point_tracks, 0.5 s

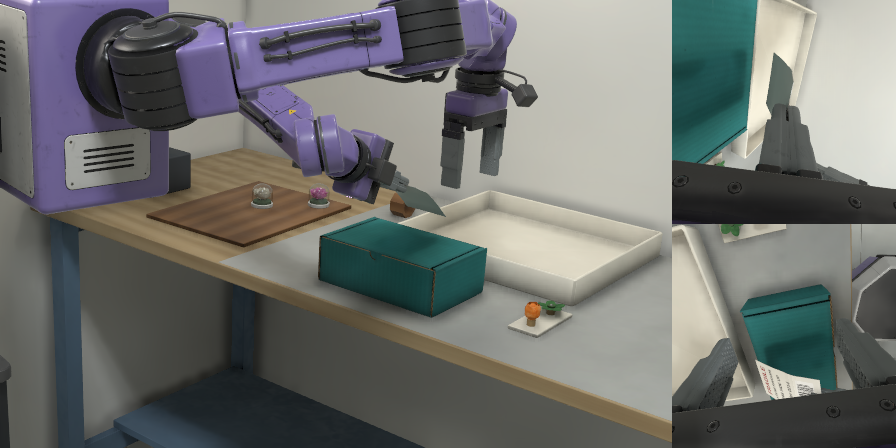R 198 -76 1562, -5 95 31, -64 21 -74, 94. L 92 -63 1617, 55 21 81, 31 -95 3, 0. Base. Camera 614, 5 -95 -31
0: (477.0, 91.0, 1.525)
1: (490.0, 164.9, 1.605)
2: (448.2, 178.5, 1.520)
10: (353.1, 161.4, 1.520)
11: (397.7, 175.4, 1.617)
12: (393.5, 188.0, 1.616)
base: (0.000, 0.000, 0.000)

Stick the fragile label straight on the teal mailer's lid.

0: (477.1, 91.1, 1.525)
1: (490.1, 164.9, 1.605)
2: (448.3, 178.5, 1.520)
10: (351.8, 176.2, 1.524)
11: (395.8, 189.3, 1.622)
12: (391.7, 201.7, 1.621)
